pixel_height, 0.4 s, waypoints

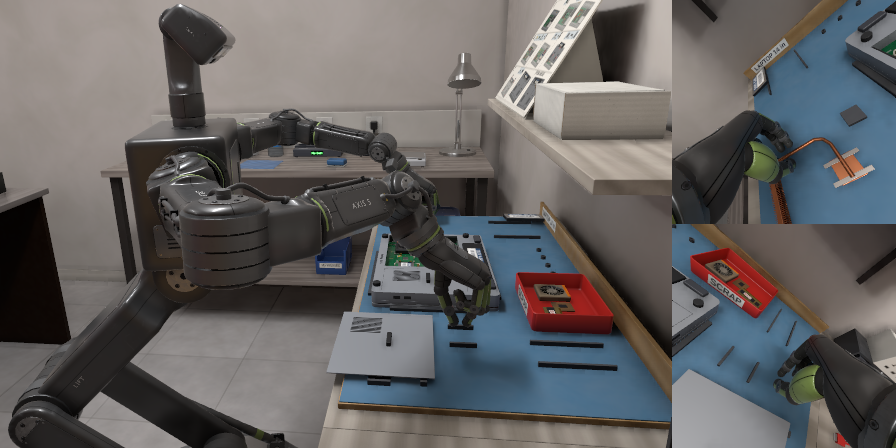R 180 404 759, 0 100 0, 99 0 -14, 0, tips 15 37 124, 16 56 126, 6 43 75, -10 40 66, -22 39 59. L 223 452 1442, 1 100 1, -100 1 4, 16, tips 15 -31 125, 24 -62 126, 6 -63 125, -10 -40 66, -22 -39 59. Base. Camera 485, -1 31 95, 100 3 0

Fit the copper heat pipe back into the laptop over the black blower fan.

R459317081500500500501t500500500i500501500m500500500r500500500l500500500 L421219024499500500499t500500499i501500500m500500500r500500500l500500500
